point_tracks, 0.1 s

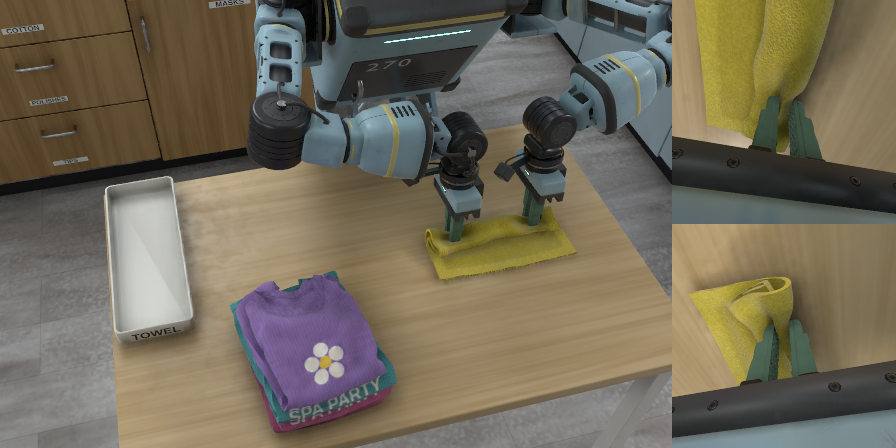R 218 14 1356, 3 75 66, -24 -63 74, 13. L 371 -16 1384, 2 76 65, -23 -63 74, 13. Base. Camera 1828, 1 -66 -75
0: (456.8, 179.2, 1.278)
1: (455.2, 236.1, 1.344)
2: (448.9, 224.8, 1.369)
10: (540.3, 163.3, 1.306)
11: (526.4, 209.3, 1.396)
12: (533.8, 220.0, 1.372)
base: (0.000, 0.000, 0.000)

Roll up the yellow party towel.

0: (458.8, 183.4, 1.271)
1: (454.8, 236.8, 1.346)
2: (449.7, 226.9, 1.365)
10: (543.1, 167.3, 1.300)
11: (527.9, 211.4, 1.392)
12: (533.8, 220.7, 1.374)
